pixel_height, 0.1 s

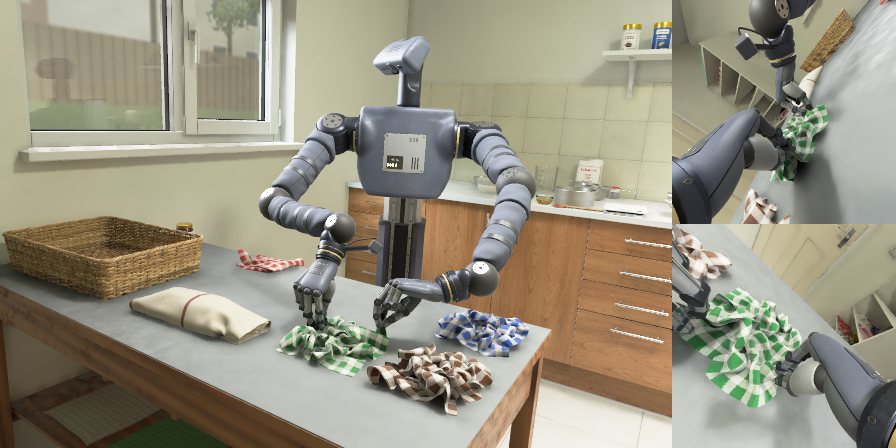R -21 442 1046, -1 100 -3, -50 -3 -87, 0, tips 13 39 125, 24 48 125, 6 50 125, -10 42 56, -22 42 51. L 113 413 993, -58 79 -20, 82 56 -15, 0, tips 13 -43 124, 24 -47 125, 6 -51 125, -10 -41 57, -22 -41 51. Base. Camera 463, 1 21 98, 100 -4 0

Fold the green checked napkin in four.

R317318030500500501501t507540478i493481490m497482489r500500500l500500500 L383317059503496495500t508461477i493518491m497519488r499498499l500500500 B500500500
